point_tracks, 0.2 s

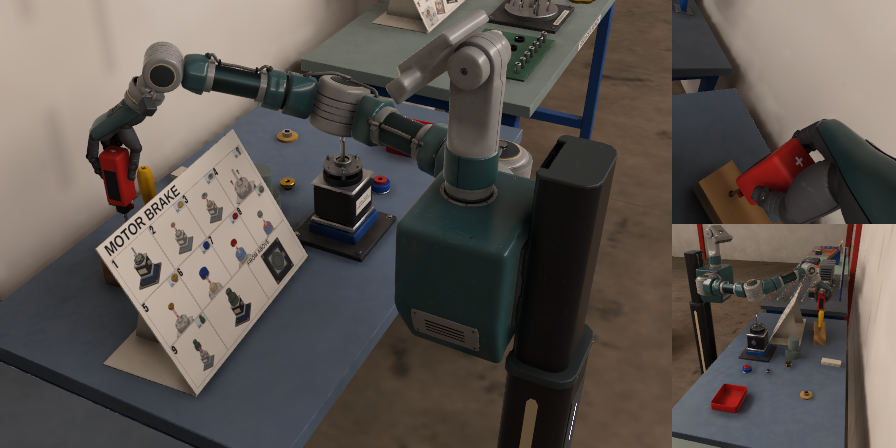R -404 -100 1571, 1 83 56, -100 4 -5, 32, tips 31 22 124, 21 72 126, 5 66 124, -10 43 56, -22 42 51. Base. Camera 1803, -2 -82 -57
0: (106.8, 110.7, 1.503)
1: (131.2, 168.5, 1.572)
2: (102.8, 169.6, 1.569)
3: (0.031, 0.022, 0.124)
4: (0.021, 0.072, 0.126)
5: (0.005, 0.066, 0.124)
6: (-0.010, 0.043, 0.056)
7: (-0.022, 0.042, 0.051)
base: (0.000, 0.000, 0.000)

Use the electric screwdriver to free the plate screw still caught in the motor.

0: (109.0, 121.1, 1.515)
1: (129.2, 178.2, 1.584)
2: (109.2, 179.0, 1.582)
3: (0.026, 0.064, 0.106)
4: (0.021, 0.047, 0.118)
5: (0.005, 0.049, 0.117)
7: (-0.021, 0.041, 0.051)
